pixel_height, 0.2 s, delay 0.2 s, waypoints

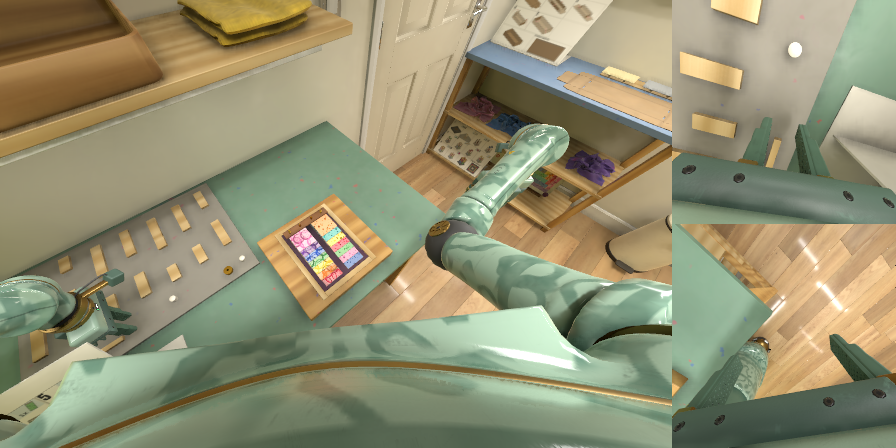R 412 519 375, 0 100 0, 99 0 11, 110. L -497 576 72, -1 100 0, 68 1 -74, 31. Base. Camera 637, 0 86 52, 100 0 0

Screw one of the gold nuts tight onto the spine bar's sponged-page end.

R479204117 L076351055500506500500 B500500500
